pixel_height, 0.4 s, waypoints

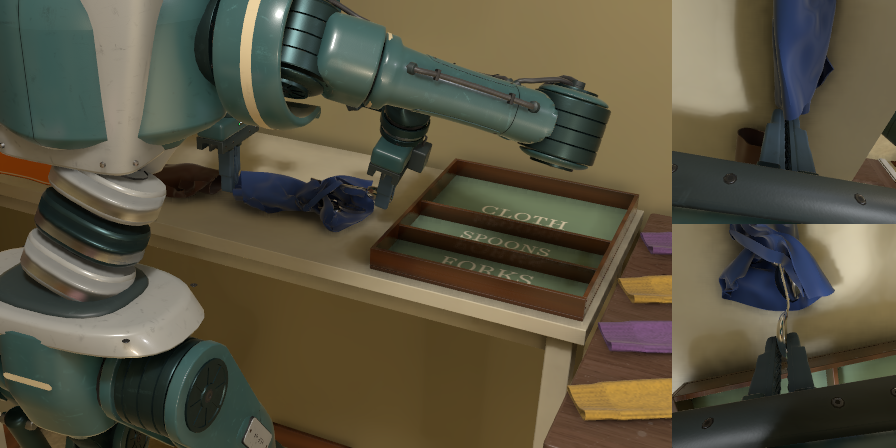R 79 666 1359, -16 95 26, 37 -19 91, 8. L -161 690 1453, -1 100 -1, -43 -1 -90, 2. Base. Camera 719, 0 46 89, 100 -1 0

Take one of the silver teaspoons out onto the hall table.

R401194060500500500497 L229182028500500500498 B500500500
